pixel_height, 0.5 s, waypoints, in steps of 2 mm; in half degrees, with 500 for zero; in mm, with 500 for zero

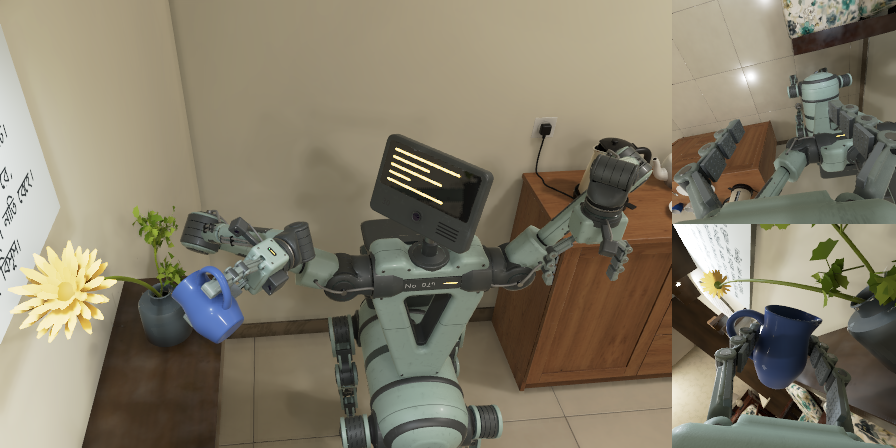R -197 666 670, -55 -18 -82, -47 87 12, 69. L 471 805 875, 0 100 0, -100 0 -10, 116. Camera 2049, 0 61 79, 100 0 0

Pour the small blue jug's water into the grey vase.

R199324687530512525486 L578279622
